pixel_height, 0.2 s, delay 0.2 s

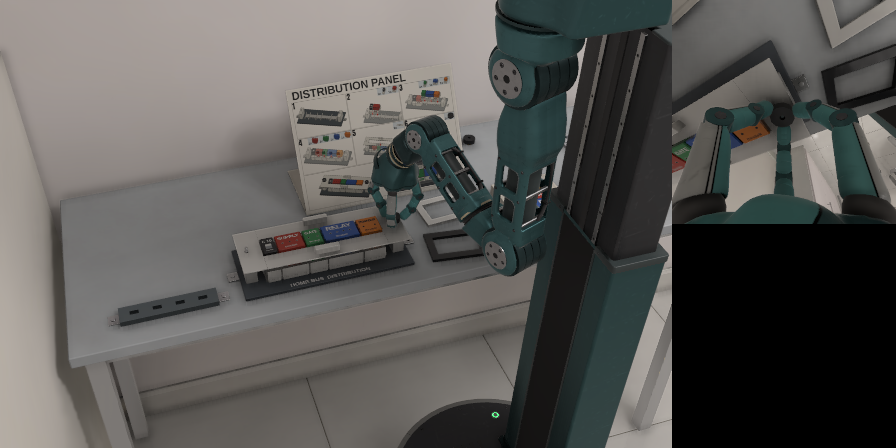R 101 1078 1322, 0 100 0, 75 0 -66, 26, tips 0 -24 152, 18 10 151, -17 10 151. Base. Camera 1159, -1 64 77, 100 2 0

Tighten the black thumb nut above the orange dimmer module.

R398205097502505500516t500492500i509505500m491506501 B500500500
